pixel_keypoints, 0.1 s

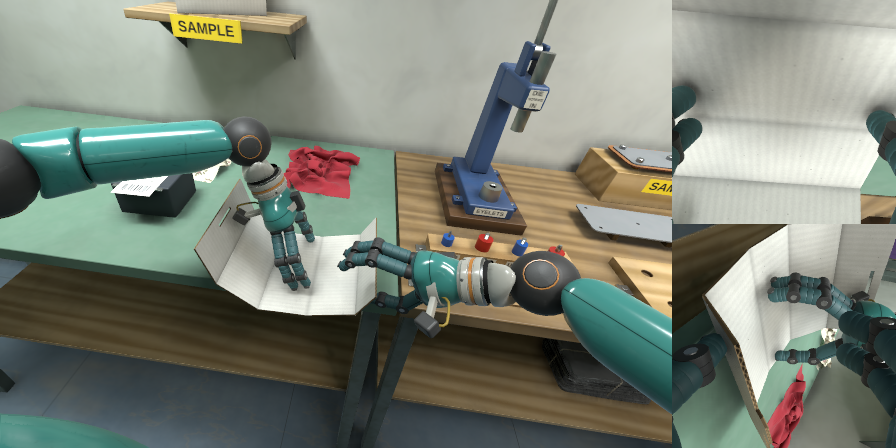R 40 84 510, -83 7 55, -42 -74 -53, 72, tips 0 -46 145, 12 43 147, -12 43 147. L -59 61 626, 32 78 54, 8 -59 81, 110, tips 0 64 146, 12 -63 146, -12 -63 146. Base. Camera 458, 7 -79 -61

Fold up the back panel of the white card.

R589554460521584464497524466t500502500i500500500m500500500 L442474506473521502462588511t500500500i500501500m500500500 B500500500
